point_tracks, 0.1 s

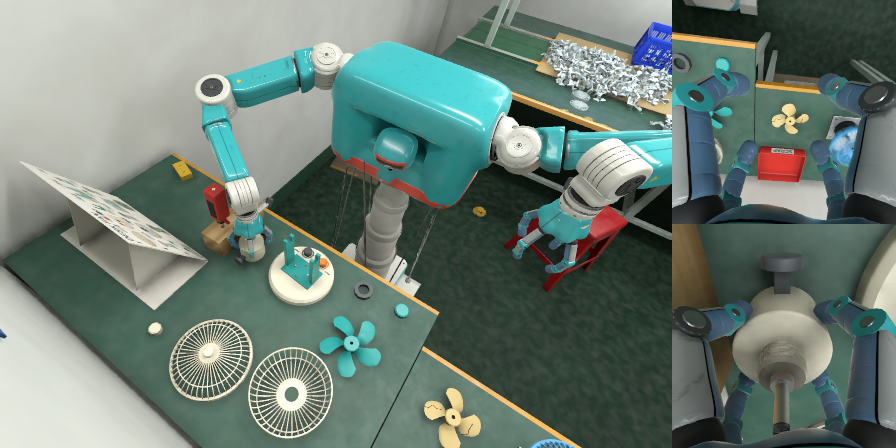R -247 57 1014, -8 63 78, 19 77 -60, 65, tips 0 -40 123, 38 0 123, 0 38 123, -40 0 123. L 398 50 685, -8 62 78, 95 -19 24, 72, tips 0 42 123, 43 0 123, 0 -43 123, -43 0 123. Base. Camera 901, 8 -62 -78
0: (246.0, 216.2, 0.921)
1: (250.3, 231.0, 1.040)
2: (251.4, 254.4, 0.989)
3: (0.000, -0.040, 0.123)
4: (0.038, 0.000, 0.123)
5: (0.000, 0.038, 0.123)
6: (-0.040, 0.000, 0.123)
10: (573.0, 208.8, 0.591)
11: (554.2, 243.3, 0.696)
12: (516.8, 253.0, 0.674)
13: (0.000, 0.042, 0.123)
14: (0.043, 0.000, 0.123)
15: (0.000, -0.043, 0.123)
16: (-0.043, 0.000, 0.123)
base: (0.000, 0.000, 0.000)

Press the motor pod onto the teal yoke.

0: (245.5, 213.5, 0.913)
1: (250.0, 230.7, 1.027)
2: (250.9, 250.0, 0.985)
3: (0.000, -0.025, 0.120)
4: (0.015, 0.000, 0.116)
5: (0.000, 0.015, 0.117)
6: (-0.017, 0.000, 0.117)
10: (573.1, 208.8, 0.591)
11: (550.8, 244.2, 0.694)
12: (520.5, 252.1, 0.676)
13: (0.000, 0.030, 0.123)
14: (0.031, 0.000, 0.123)
15: (0.000, -0.031, 0.123)
16: (-0.031, 0.000, 0.123)
